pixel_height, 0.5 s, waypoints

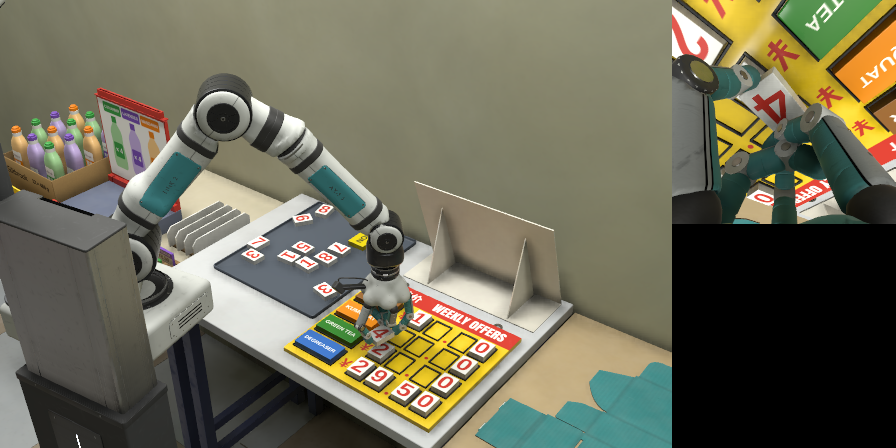R 67 1116 1387, 0 100 1, 80 -1 60, 41, tips 0 -44 146, -14 4 117, 12 17 146, -11 17 146, 20 7 91. Base. Camera 1173, -2 52 85, 100 4 0

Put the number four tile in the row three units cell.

R404348044499477500485t500510497i497502496m497494497r504493496l500499502 B500499500
